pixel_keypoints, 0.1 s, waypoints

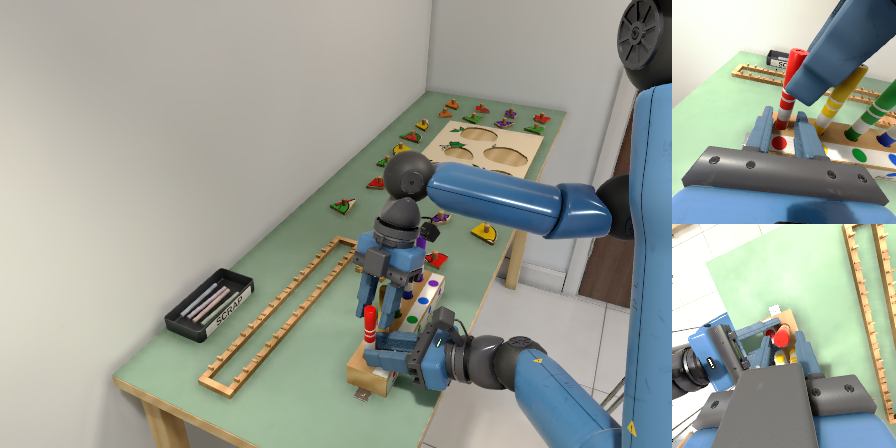R 61 141 853, -20 94 29, -79 -33 52, 32. L 68 200 870, -85 2 53, 45 -49 74, 32. Base. Camera 707, -1 -84 -54

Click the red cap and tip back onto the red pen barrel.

R555496475553616476524595477 L634706473565674479550712471 B500500500
